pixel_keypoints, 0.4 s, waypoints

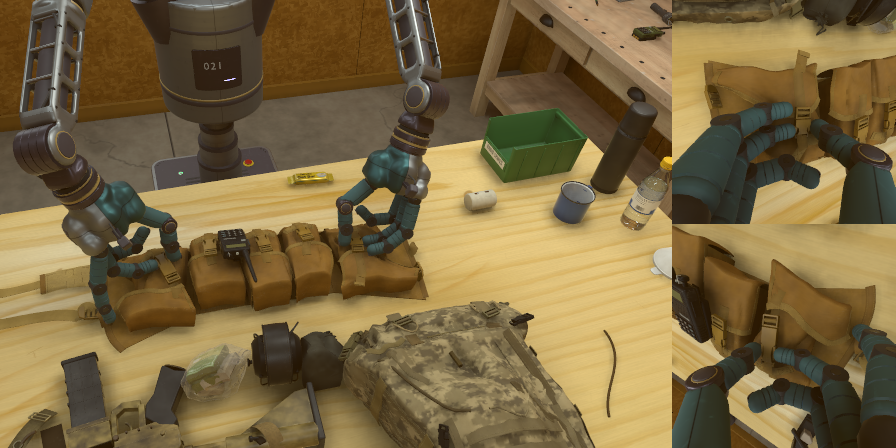R -399 91 1233, 28 63 73, -74 62 -25, 21, tips 0 -54 236, 37 125 231, 0 -5 221, -37 -34 165. L 79 41 1345, -33 88 33, -93 -23 -29, 25, tips 0 60 233, 37 1 225, 0 7 221, -37 34 165. Camera 1036, 7 -70 -71

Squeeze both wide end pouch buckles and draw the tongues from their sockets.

R284512501319558500309570503t500512499i500500500m500492495r500500499 L549457500526523502536527498t500479502i500496500m500501498r500500500
